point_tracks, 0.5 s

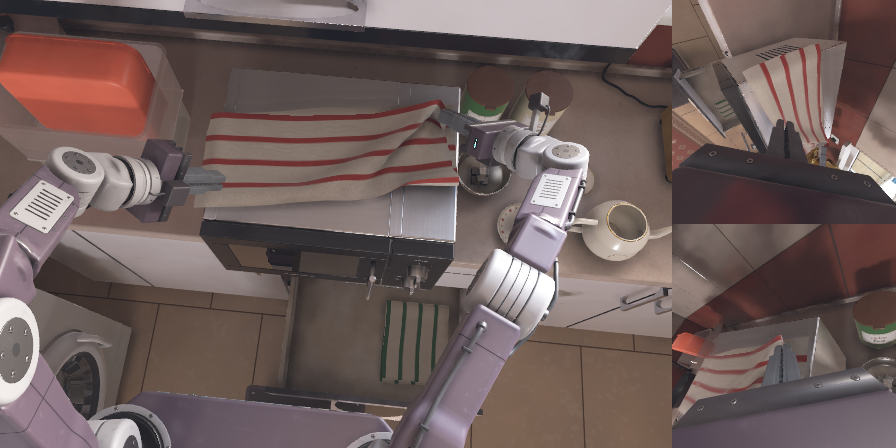R 207 -198 1021, -52 -45 73, 85 -17 50, 2. L -197 -70 893, 48 -8 87, 43 -85 -32, 4. Camera 2122, 0 -32 -95
0: (494.5, 137.6, 0.934)
1: (442.6, 116.3, 1.016)
2: (451.5, 115.4, 1.027)
10: (156.5, 180.3, 0.788)
11: (215.9, 173.1, 0.889)
12: (210.6, 185.7, 0.896)

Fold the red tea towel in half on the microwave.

0: (494.4, 137.4, 0.936)
1: (443.0, 116.3, 1.018)
2: (451.1, 115.5, 1.028)
10: (172.8, 135.8, 0.850)
11: (223.5, 128.9, 0.953)
12: (218.0, 142.6, 0.962)
